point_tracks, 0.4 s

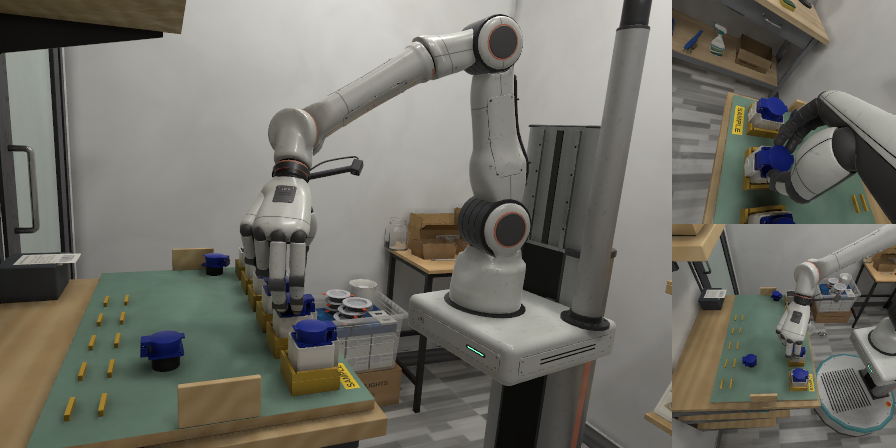R -71 117 771, -3 97 22, -11 22 -97, 37, tips 21 37 176, 34 96 178, 10 96 178, -14 61 79, -31 60 72. Base. Camera 380, 5 -98 -19
0: (292.6, 223.0, 0.745)
1: (295.2, 287.7, 0.799)
2: (288.4, 300.3, 0.743)
3: (0.021, 0.037, 0.176)
4: (0.034, 0.096, 0.178)
5: (0.010, 0.096, 0.178)
6: (-0.014, 0.061, 0.079)
7: (-0.031, 0.060, 0.072)
base: (0.000, 0.000, 0.000)

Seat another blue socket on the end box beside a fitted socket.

0: (293.9, 224.6, 0.751)
1: (294.0, 291.8, 0.793)
2: (289.0, 300.2, 0.751)
3: (0.023, 0.058, 0.171)
4: (0.033, 0.086, 0.176)
5: (0.009, 0.086, 0.174)
